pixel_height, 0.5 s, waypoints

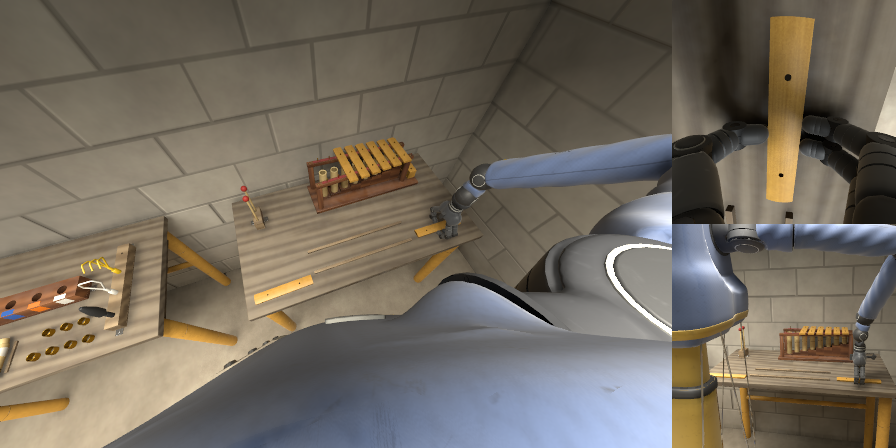R 480 926 547, -2 100 7, 33 7 -94, 37, tips 0 -30 158, 15 30 159, -15 30 159. Base. Head -16 58. Camera 929, 0 85 52, 100 1 0

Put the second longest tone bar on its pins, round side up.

R436226001501500500506t500498501i500499501m500499501 B500500500
